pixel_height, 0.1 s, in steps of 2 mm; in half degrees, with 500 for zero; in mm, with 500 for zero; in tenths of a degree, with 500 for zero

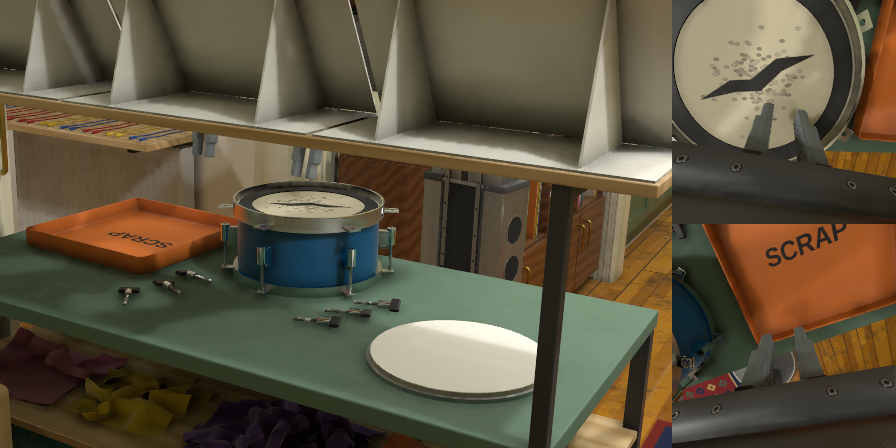R -251 389 1882, -9 99 -11, -77 0 64, 24. L -48 389 1715, -15 97 -19, -77 0 64, 24. Base. Camera 1386, 1 27 96, 100 -3 0

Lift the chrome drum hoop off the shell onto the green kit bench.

R202149498500500500500 L303170498500500500500 B500500500
